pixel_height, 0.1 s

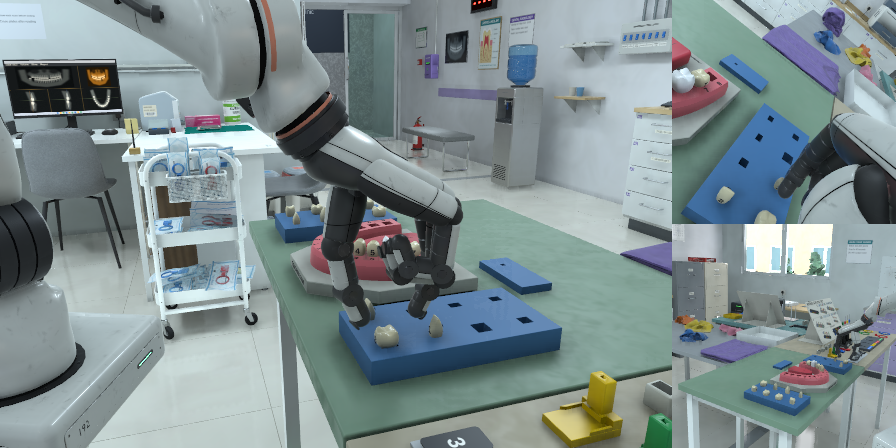R 50 229 475, 0 100 0, 96 0 28, 24, tips 21 35 177, 21 99 178, 9 62 105, -14 57 94, -31 55 84. Base. Camera 301, -1 28 96, 100 2 0

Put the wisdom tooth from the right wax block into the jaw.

R388314061500500500495t500504500i500496500m500501500r500500500l500500500
